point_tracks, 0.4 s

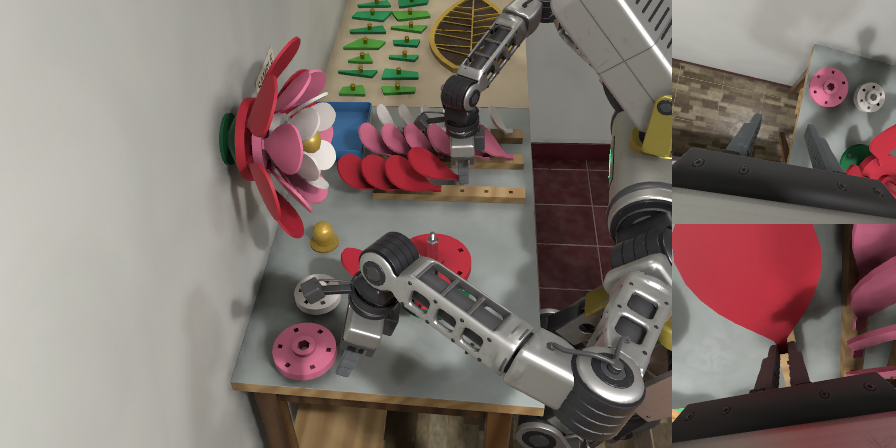R 274 -105 1555, 15 72 68, 12 -69 71, 13. L 18 186 1073, -24 66 71, 16 -69 70, 60. Base. Camera 1086, -10 -72 -69
0: (461.0, 129.1, 1.474)
1: (462.7, 179.3, 1.544)
2: (462.7, 169.4, 1.567)
10: (369.2, 300.8, 0.988)
11: (350.8, 326.8, 1.101)
12: (342.8, 370.9, 1.045)
base: (0.000, 0.000, 0.000)

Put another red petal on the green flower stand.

0: (461.2, 122.4, 1.417)
1: (465.7, 172.9, 1.490)
2: (458.5, 165.2, 1.510)
10: (369.1, 300.7, 0.988)
11: (350.7, 326.8, 1.101)
12: (342.7, 370.8, 1.045)
